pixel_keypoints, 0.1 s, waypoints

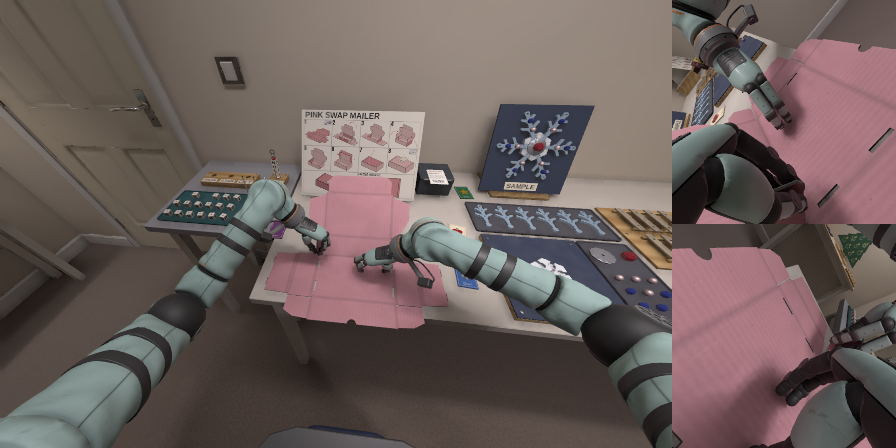R 100 123 608, 3 51 86, -99 -9 9, 47, tips 13 9 104, 18 69 105, 3 70 105. L -50 74 616, 3 68 73, -99 -7 10, 0, tips 13 -33 105, 18 -44 105, 3 -44 106. Base. Camera 534, -2 -71 -71

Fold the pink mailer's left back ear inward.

R540544518549572514521569515t500501500i504506501m500502500 L476500495477542500484542500t501486495i499507497m501508496 B500500500
